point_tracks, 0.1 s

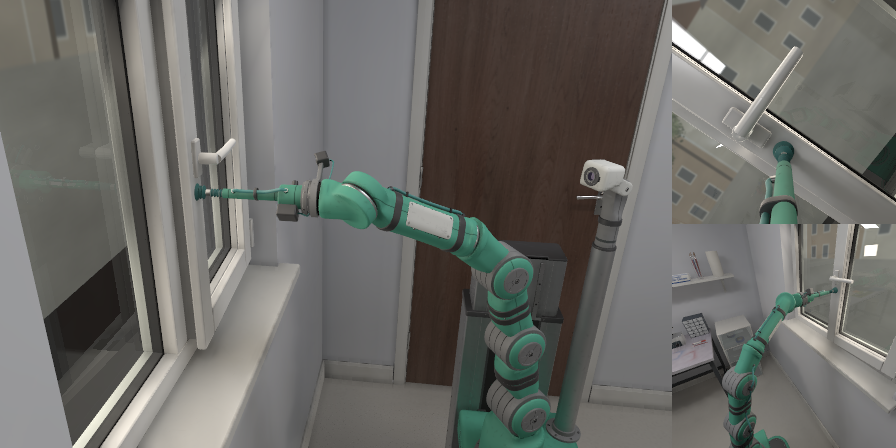R -262 -60 1031, -99 -6 12, 9 38 92, 40. Camera 1754, 1 -92 -39
0: (257.1, 194.1, 1.017)
1: (189.2, 183.7, 1.003)
2: (199.6, 197.6, 1.059)

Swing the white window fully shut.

0: (252.6, 193.9, 1.018)
1: (184.7, 183.3, 1.004)
2: (195.3, 197.2, 1.060)
